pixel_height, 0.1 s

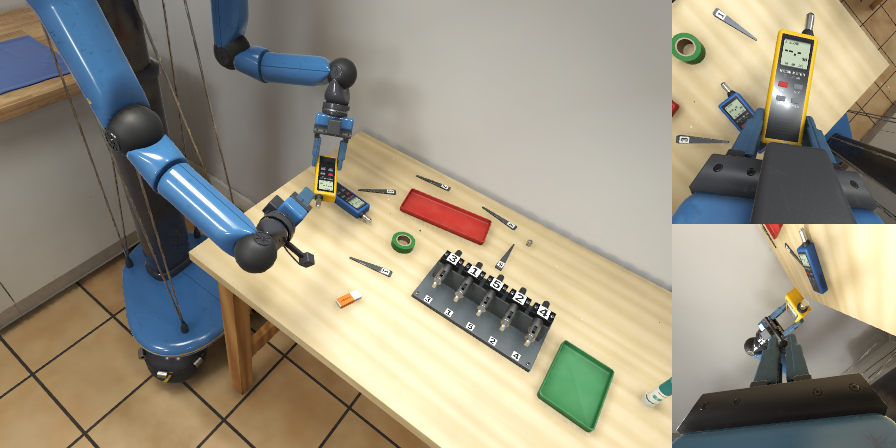R 7 648 703, 36 21 91, -50 87 0, 12. L 58 705 903, -7 87 -48, -100 -6 3, 55. Base. Camera 855, 8 71 69, 99 -11 0

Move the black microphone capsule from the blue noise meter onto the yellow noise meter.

R304196207500500500495 L337157161481521484490 B500500500
